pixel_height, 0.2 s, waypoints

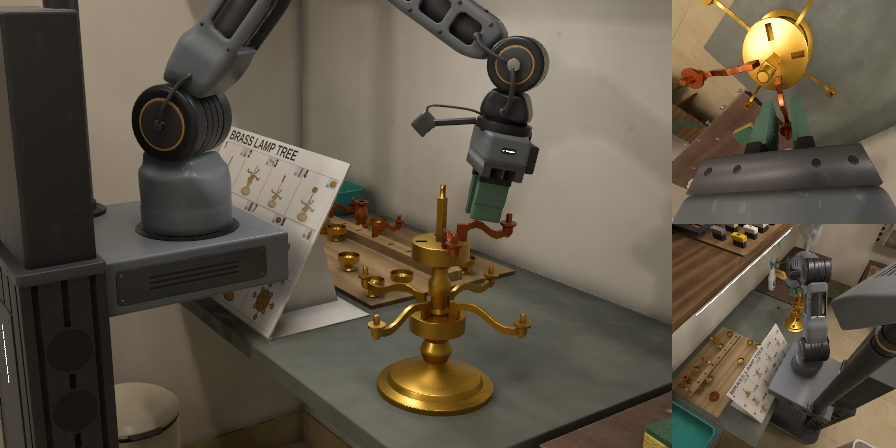R 194 278 1039, -18 98 -1, -5 0 100, 18. Base. Camera 533, 0 28 96, 100 -1 0

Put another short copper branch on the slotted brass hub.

R485189276500497500516 B500500500
